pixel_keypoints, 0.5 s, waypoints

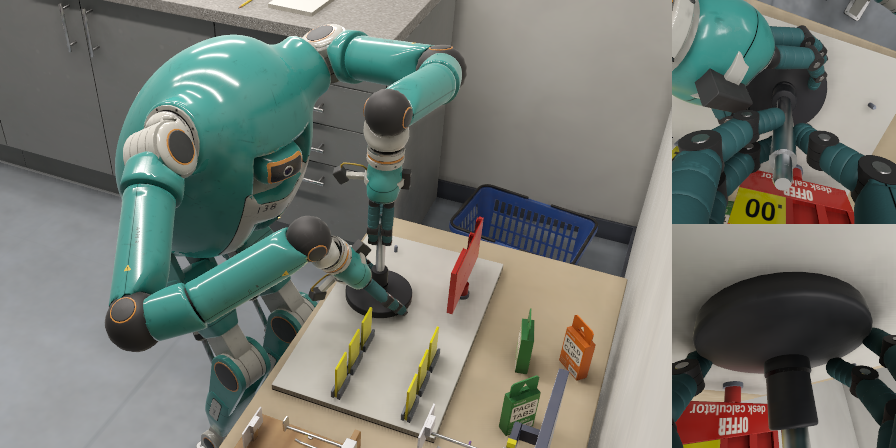R 78 112 1434, 51 38 77, -53 -57 63, 97, tips 0 -63 146, 12 64 147, -12 39 146. L 78 18 1367, -1 80 60, 16 -59 79, 4, tips 0 14 145, 12 -8 147, -12 -7 146. Base. Camera 985, 0 -80 -60

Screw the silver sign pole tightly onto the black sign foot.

R509558501559619504526567498t500523502i500487502m500486498 L547426500540506501547521499t500503500i500497500m500497500 B500500500
